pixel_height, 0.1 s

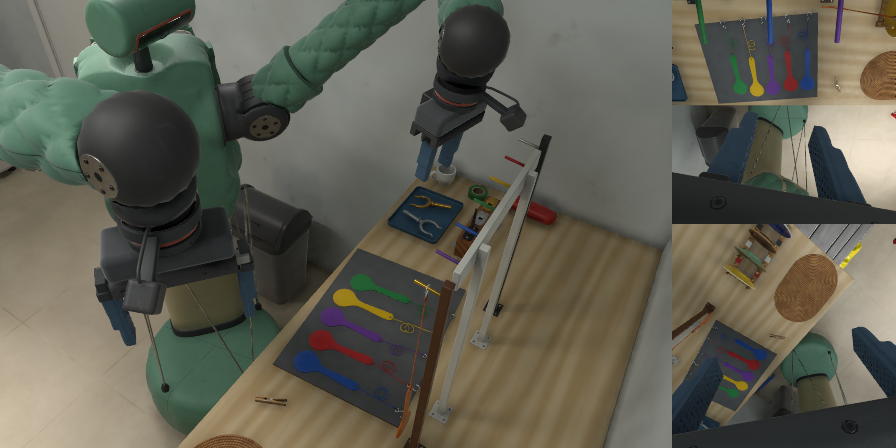R -149 449 345, 0 100 0, -95 0 -30, 110. L 153 501 677, -10 99 9, -73 -1 -68, 44. Camera 1120, 0 68 73, 100 0 0

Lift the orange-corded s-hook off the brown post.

R188315672500500500500 L425194599502490502500
